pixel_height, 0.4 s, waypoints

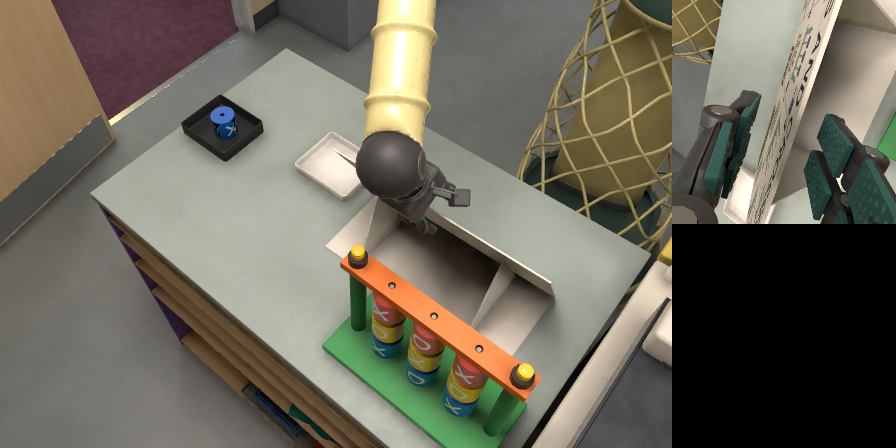R 126 778 577, 33 87 36, -57 49 -66, 46. Camera 1045, -3 82 57, 100 3 0

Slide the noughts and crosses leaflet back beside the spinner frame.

R435192332502530518540
